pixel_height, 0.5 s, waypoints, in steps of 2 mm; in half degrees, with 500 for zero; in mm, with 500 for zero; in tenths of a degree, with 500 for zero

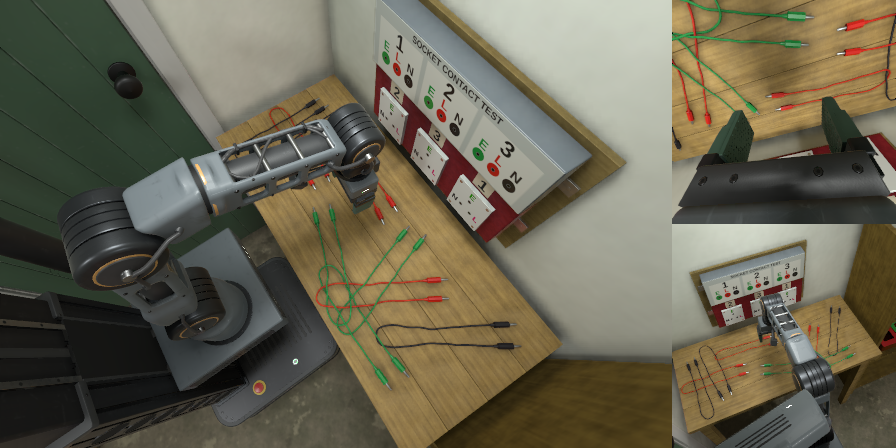R -10 596 308, -5 100 6, -45 -8 89, 80. Base. Camera 1541, -7 93 36, 100 7 0

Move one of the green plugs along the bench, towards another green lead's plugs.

R364197465523554521443 B500500500
